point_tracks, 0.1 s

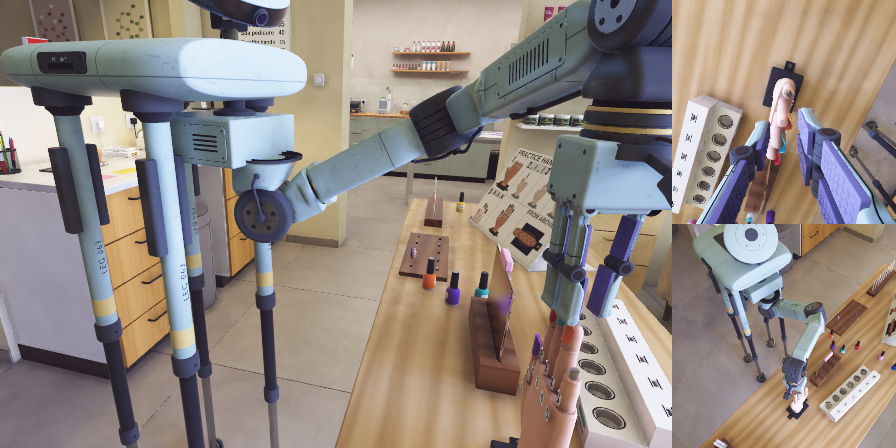R 234 69 370, -2 94 34, -100 -1 -3, 26. Base. Camera 451, 2 -94 -33
0: (614.5, 170.5, 0.330)
1: (605.0, 295.5, 0.371)
2: (557.6, 295.3, 0.370)
base: (0.000, 0.000, 0.000)

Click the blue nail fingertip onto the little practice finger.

0: (606.8, 129.1, 0.339)
1: (598.5, 255.7, 0.380)
2: (552.2, 255.4, 0.378)
